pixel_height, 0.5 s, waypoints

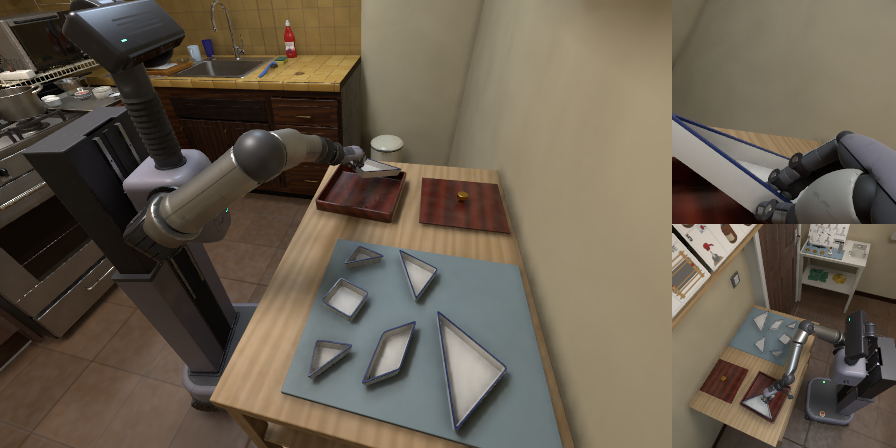R 39 495 844, 20 91 38, 89 -32 32, 0, tips 13 33 105, 20 46 106, 6 46 105, -9 35 47. Base. Camera 577, -3 66 75, 100 5 0

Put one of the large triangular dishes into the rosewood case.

R355176044501499500501t500512495i498493497m499495497r500500500 B500500500
